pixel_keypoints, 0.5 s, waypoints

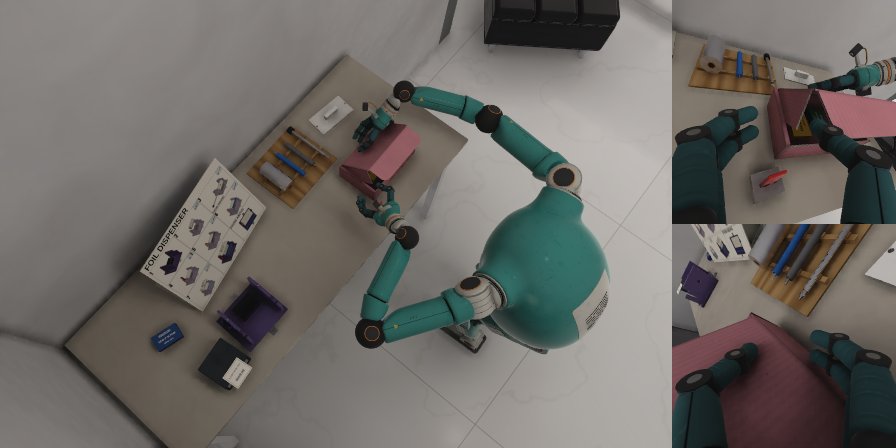R 84 -285 2093, -61 66 44, -9 -61 79, 55, tips 0 -37 145, 12 36 147, -12 35 146. L 113 -98 1949, -42 -59 68, 75 -65 -11, 55, tips 0 37 145, 12 -35 146, -12 -35 147. Base. Camera 1981, -2 -33 -94

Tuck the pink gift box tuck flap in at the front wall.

R545339501524384503522370499t500502500i500500500m500500500 L561446468541402461539437482t500502500i500497500m500497500 B500500500
